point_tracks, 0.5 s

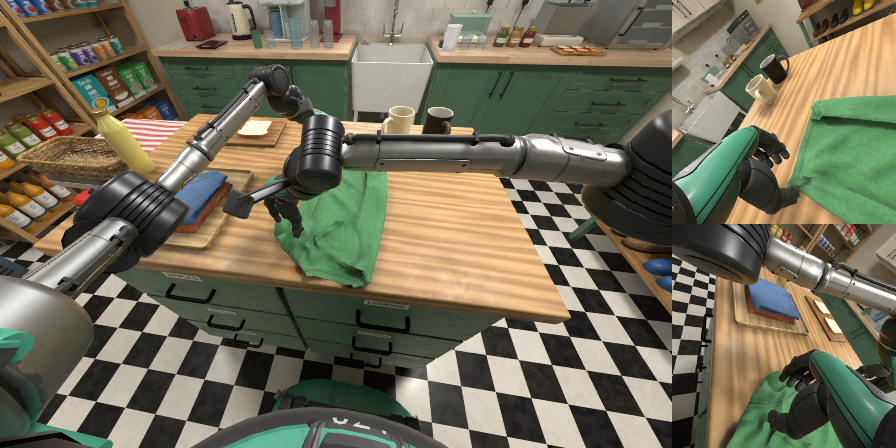R -95 -1 444, 1 66 75, -67 -55 49, 42, tips 15 18 124, 21 76 125, 4 75 125, -12 75 121, -27 78 109. L -34 -195 620, 3 65 76, -79 48 -38, 38, tips 15 -20 124, 21 -73 126, 4 -74 125, -12 -73 121, -28 -76 109. Base. Head 9 43. Camera 1308, -2 -65 -76
0: (273.6, 172.6, 0.353)
1: (296.2, 231.6, 0.428)
2: (278.3, 214.3, 0.459)
3: (0.015, 0.018, 0.124)
4: (0.021, 0.076, 0.125)
5: (0.004, 0.075, 0.125)
6: (-0.012, 0.075, 0.121)
7: (-0.027, 0.078, 0.109)
10: (319.1, 107.4, 0.529)
11: (314.0, 156.4, 0.609)
12: (331.1, 148.8, 0.631)
13: (0.015, -0.020, 0.124)
14: (0.021, -0.073, 0.126)
15: (0.004, -0.074, 0.125)
16: (-0.012, -0.073, 0.121)
17: (-0.028, -0.076, 0.109)
base: (0.000, 0.000, 0.000)
head: (0.150, 0.750)

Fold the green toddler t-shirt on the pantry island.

0: (269.4, 169.7, 0.361)
1: (295.1, 225.9, 0.440)
2: (272.0, 213.4, 0.463)
4: (0.021, 0.075, 0.125)
5: (0.004, 0.076, 0.125)
6: (-0.012, 0.076, 0.121)
10: (317.0, 107.2, 0.529)
11: (312.0, 156.2, 0.609)
12: (329.4, 148.7, 0.631)
14: (0.021, -0.074, 0.125)
16: (-0.012, -0.074, 0.121)
